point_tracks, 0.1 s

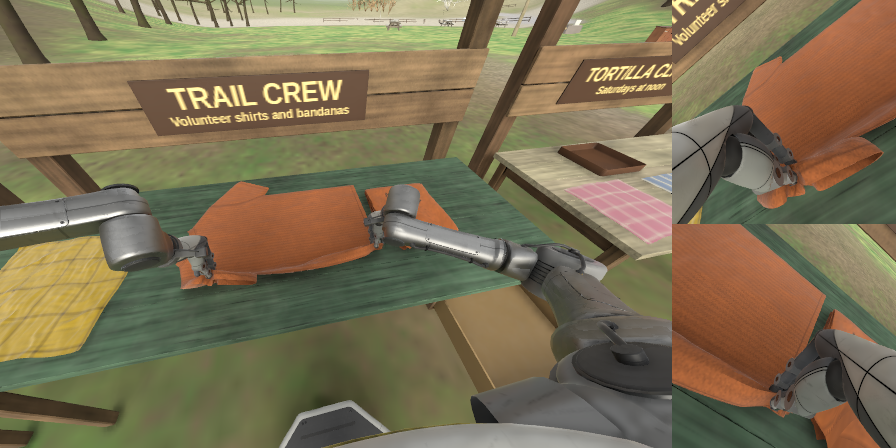R 132 61 754, 4 82 57, -20 -55 81, 0, tips 17 43 136, 26 56 136, 9 59 137, -11 51 132. L -333 124 590, 2 78 63, 20 61 -76, 0, tips 17 -44 135, 26 -58 137, 4 -55 135, -11 -52 132. Base. Head -12 45. Camera 1445, 0 -70 -71
0: (377.0, 210.4, 0.686)
1: (375.8, 243.1, 0.746)
2: (373.7, 239.4, 0.762)
3: (0.017, 0.043, 0.136)
4: (0.026, 0.056, 0.136)
5: (0.009, 0.059, 0.137)
6: (-0.011, 0.051, 0.132)
10: (187.1, 236.5, 0.514)
11: (206.1, 273.6, 0.582)
12: (207.9, 267.6, 0.597)
13: (0.017, -0.044, 0.135)
14: (0.026, -0.058, 0.137)
15: (0.004, -0.055, 0.135)
16: (-0.011, -0.052, 0.132)
base: (0.000, 0.000, 0.000)
head: (-0.210, 0.786)

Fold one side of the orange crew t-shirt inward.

0: (376.4, 207.8, 0.689)
1: (375.3, 240.9, 0.747)
2: (373.2, 237.3, 0.763)
3: (0.023, 0.087, 0.112)
4: (0.020, 0.032, 0.124)
5: (0.006, 0.044, 0.129)
6: (-0.011, 0.052, 0.132)
10: (187.3, 227.6, 0.520)
11: (205.8, 265.8, 0.587)
12: (207.7, 260.0, 0.602)
13: (0.023, -0.086, 0.112)
14: (0.020, -0.032, 0.124)
15: (0.005, -0.043, 0.129)
head: (-0.212, 0.785)
